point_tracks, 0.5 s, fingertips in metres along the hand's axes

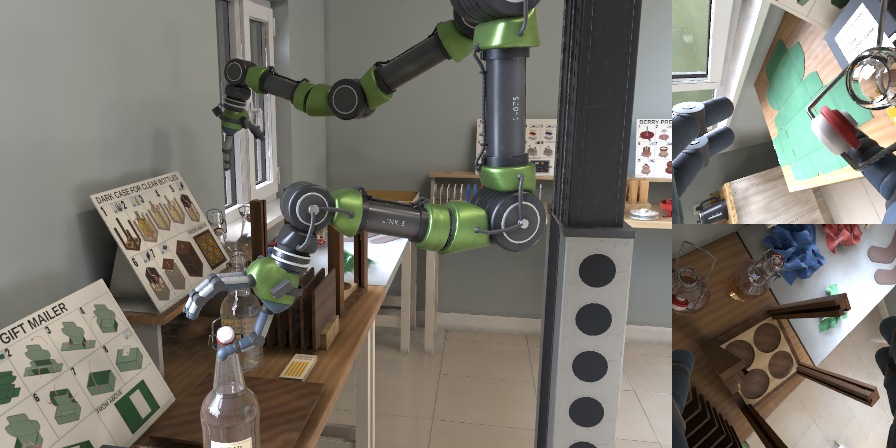R -271 -216 1855, 11 67 74, 56 -66 51, 126, tips 0 -75 146, 12 74 147, -12 74 147. L -186 158 943, -78 58 -25, 46 79 39, 70, tips 0 44 145, 12 -43 146, -12 -43 146. Base. Camera 1414, -1 -98 -21
0: (233.1, 117.0, 1.766)
1: (226.4, 164.5, 1.818)
2: (258.0, 134.7, 1.892)
3 thumb: (0.000, -0.075, 0.146)
4 index: (0.012, 0.074, 0.147)
5 middle: (-0.012, 0.074, 0.147)
10: (274.8, 280.5, 0.973)
11: (226.3, 350.5, 0.960)
12: (193.7, 306.5, 0.925)
13 thumb: (0.000, 0.044, 0.145)
14 index: (0.012, -0.043, 0.146)
15 middle: (-0.012, -0.043, 0.146)
base: (0.000, 0.000, 0.000)

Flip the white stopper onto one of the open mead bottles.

0: (233.2, 117.0, 1.766)
1: (226.5, 164.5, 1.818)
2: (258.1, 134.7, 1.892)
10: (273.5, 259.0, 0.981)
11: (225.4, 328.1, 0.969)
12: (193.0, 283.5, 0.933)
13 thumb: (0.000, 0.044, 0.146)
